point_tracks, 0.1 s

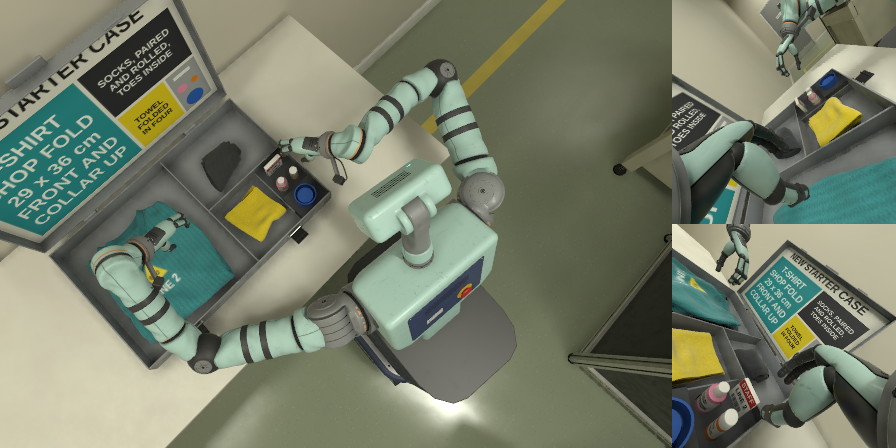R -108 -176 1132, -36 14 92, -90 -31 -31, 39, tips 13 13 104, 18 65 105, 3 65 106. L -387 28 1079, 7 11 99, -45 89 -7, 47, tips 12 -10 104, 18 -69 105, 3 -70 105. Base. Camera 1220, 0 -25 -97
0: (307.0, 140.6, 1.021)
1: (303.7, 159.0, 1.141)
2: (282.3, 150.8, 1.123)
3: (0.013, 0.013, 0.104)
4: (0.018, 0.065, 0.105)
5: (0.003, 0.065, 0.106)
10: (154.8, 229.7, 0.960)
11: (171.5, 246.6, 1.077)
12: (184.4, 222.2, 1.081)
13: (0.012, -0.010, 0.104)
14: (0.018, -0.069, 0.105)
15: (0.003, -0.070, 0.105)
base: (0.000, 0.000, 0.000)

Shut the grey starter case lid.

0: (310.5, 138.5, 1.022)
1: (306.8, 157.2, 1.142)
2: (285.6, 149.1, 1.124)
3: (0.013, 0.014, 0.104)
5: (0.003, 0.065, 0.105)
10: (155.1, 229.4, 0.960)
11: (171.7, 246.3, 1.076)
12: (184.6, 221.9, 1.081)
base: (0.001, 0.010, -0.005)
